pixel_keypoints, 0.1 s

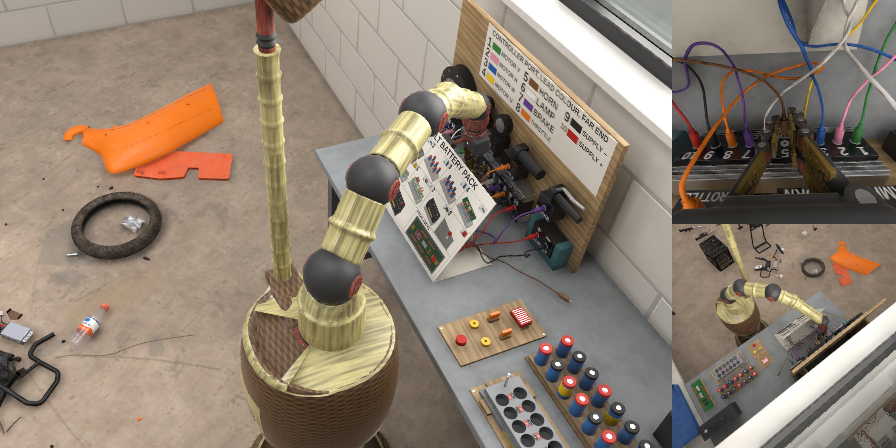R 436 -156 2107, 14 64 75, -37 -67 64, 12. Base. Camera 1483, 1 -69 -72

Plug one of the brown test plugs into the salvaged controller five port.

R638384501639429502636421499 B500500500
